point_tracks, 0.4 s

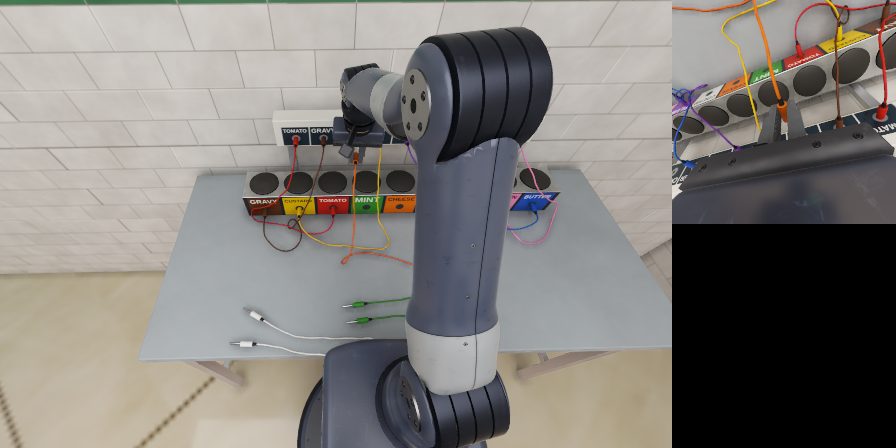R 50 -168 762, 1 38 93, -100 -4 2, 12. Base. Head 0 55. Camera 1571, 0 -57 -82
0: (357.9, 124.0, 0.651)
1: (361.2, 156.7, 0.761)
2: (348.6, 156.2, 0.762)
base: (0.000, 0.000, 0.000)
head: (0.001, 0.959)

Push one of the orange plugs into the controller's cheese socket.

0: (356.1, 122.3, 0.684)
1: (356.5, 153.3, 0.796)
2: (348.8, 153.4, 0.795)
